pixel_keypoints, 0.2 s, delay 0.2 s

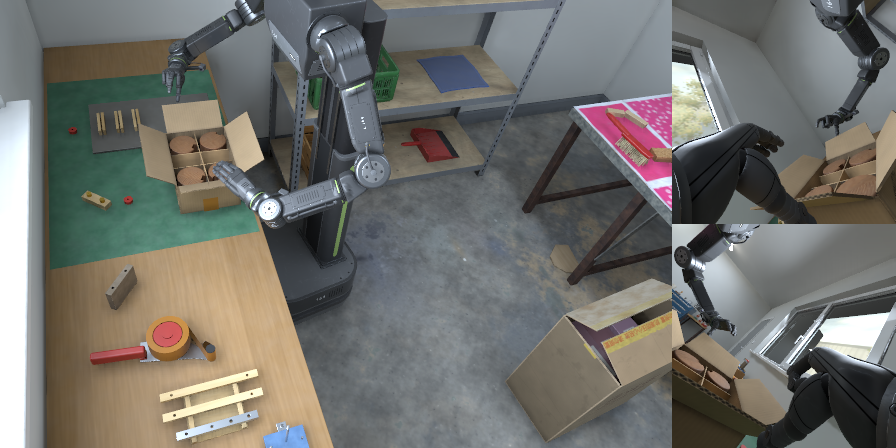R -528 -424 1737, -6 100 -4, 11 -3 -99, 57, tips 10 -3 104, 17 35 53, 3 98 104, -9 32 50, -18 32 45. L -306 -134 1532, -58 -12 81, 44 78 44, 81, tips 13 10 103, 18 -89 104, 3 -90 106, -11 -90 102, -23 -88 86. Base. Camera 1336, 12 -64 -76

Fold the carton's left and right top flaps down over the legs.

R343255500343313497338305503t501499500i500498507m500493501r500499510l501498507 L413434501t500500500i500500500m500500500r500500500l500500500 B500500500
